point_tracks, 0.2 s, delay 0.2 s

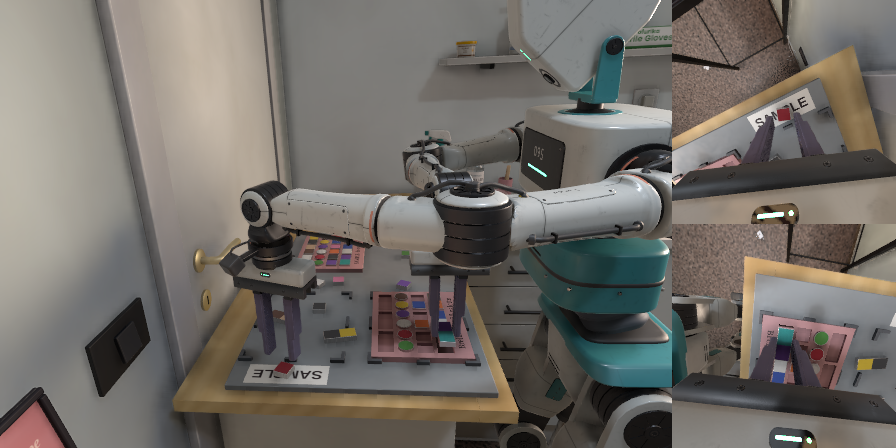R 199 189 782, 5 94 35, -99 2 10, 27. L -92 212 735, 5 94 35, -92 -10 39, 37. Base. Camera 509, -5 -94 -34
0: (447.1, 267.7, 0.740)
1: (457.6, 327.2, 0.780)
2: (431.2, 327.0, 0.784)
10: (274.2, 284.7, 0.693)
11: (266.8, 343.6, 0.746)
12: (295.7, 350.6, 0.724)
base: (0.000, 0.000, 0.000)

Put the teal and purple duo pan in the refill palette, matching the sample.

0: (446.5, 272.0, 0.744)
1: (455.4, 331.2, 0.783)
2: (431.9, 330.9, 0.787)
10: (274.3, 289.7, 0.696)
11: (266.8, 348.0, 0.749)
12: (295.7, 355.1, 0.726)
